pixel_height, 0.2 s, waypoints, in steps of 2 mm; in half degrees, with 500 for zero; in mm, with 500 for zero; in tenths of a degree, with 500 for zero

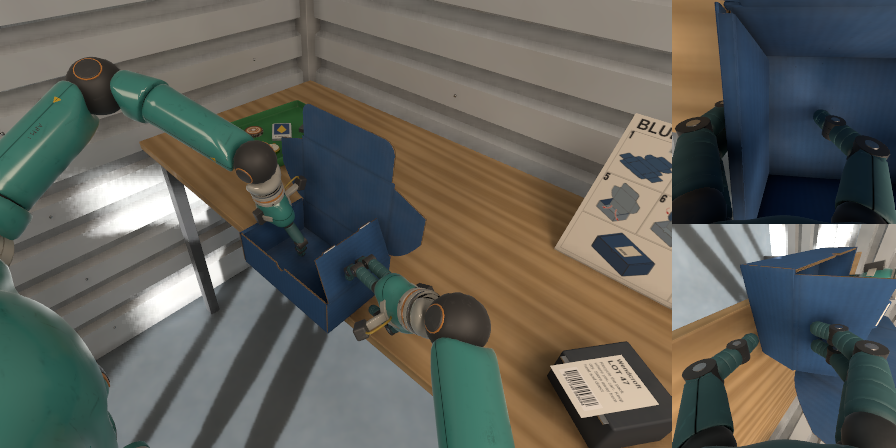R 52 538 450, -38 60 71, -43 -79 44, 58, tips 0 -38 145, 12 36 146, -12 39 147. L -100 602 647, 14 96 23, 69 8 -72, 67, tips 0 42 145, 12 -42 147, -12 -42 147. Base. Camera 1424, 0 65 76, 100 0 0

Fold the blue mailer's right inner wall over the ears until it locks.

R357286441493497498475t500509498i500493499m500491499 L287243405502500504511t500511501i500500500m500501500 B500500500
